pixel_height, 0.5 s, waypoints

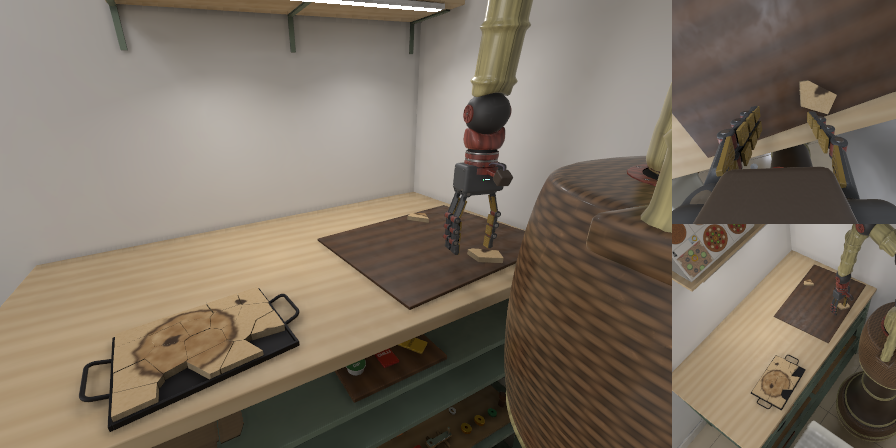R 293 315 662, -1 100 -1, 99 1 17, 76. Base. Camera 385, -2 36 93, 100 5 0

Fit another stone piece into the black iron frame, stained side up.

R488237061501495499500 B500500500
